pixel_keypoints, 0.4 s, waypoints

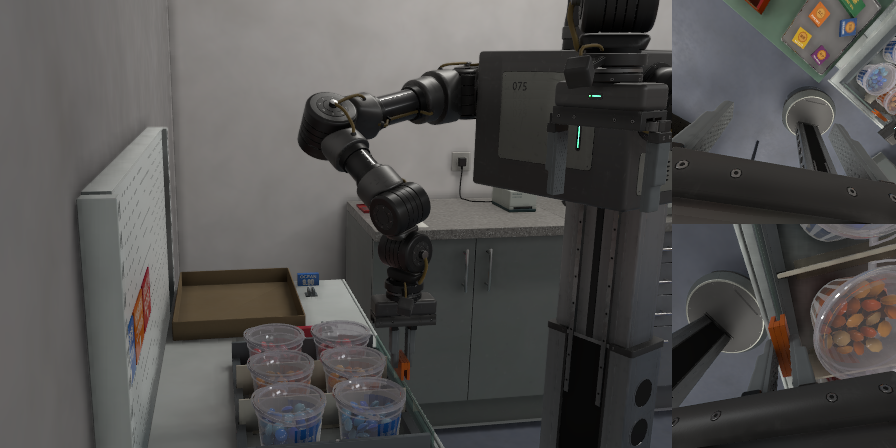R 120 248 1282, -1 97 22, -99 3 -16, 14. L 297 -36 788, -1 97 22, -57 -19 80, 110. Base. Camera 610, 1 -97 -22

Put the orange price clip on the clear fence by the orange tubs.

R566612500569704499558705501 B500500500
